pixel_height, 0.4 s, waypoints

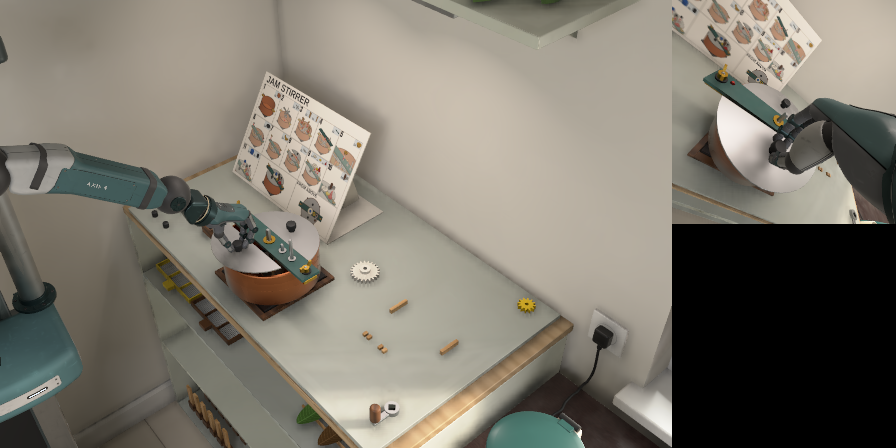R -259 1103 1271, 5 100 3, 85 -6 53, 14, tips 14 30 124, 23 60 126, 6 59 125. Base. Camera 1270, -2 64 77, 100 4 0

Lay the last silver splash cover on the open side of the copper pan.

R241246151499499503486t502523492i497484494m500492497 B500500500
